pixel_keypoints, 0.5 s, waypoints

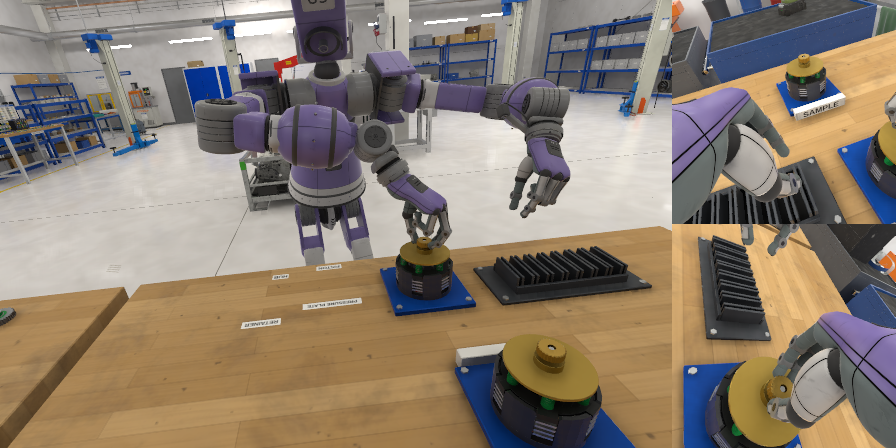R 180 31 668, 9 90 42, 82 17 -54, 21, tips 14 27 124, 23 63 124, 6 64 124, -10 42 56. L 365 -33 652, -29 88 38, -7 -41 91, 11, tips 15 -28 124, 15 -66 126, 6 -43 74, -10 -40 66. Base. Camera 440, -9 -91 -41

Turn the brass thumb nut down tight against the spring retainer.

R589436498584517498592525497t504526491i498489497m500489496r500500501 L714386499678470496686477504t500499500i500500500m500500500r500500500 B500500500
